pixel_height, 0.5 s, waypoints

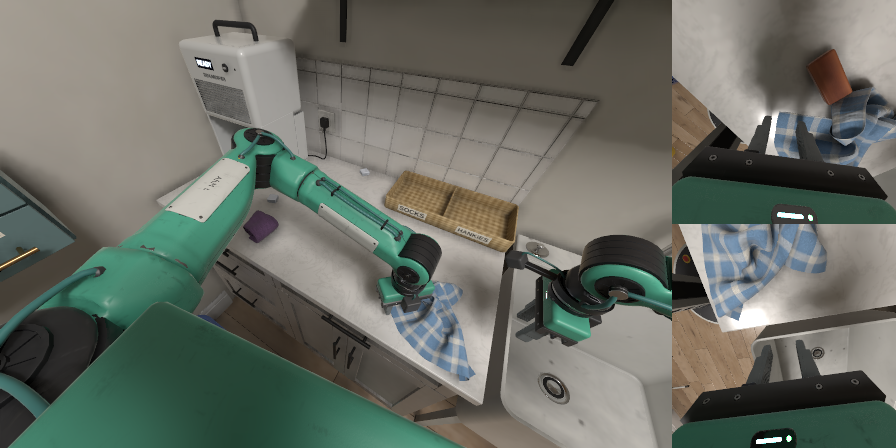R 376 469 169, 0 100 1, 52 -1 85, 35. L 148 551 242, 2 100 1, 98 -2 20, 36. Base. Head 22 46. Camera 577, 0 72 69, 100 0 0

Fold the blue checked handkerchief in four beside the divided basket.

R524324108 L394309008500501500478 B500500500 E499500
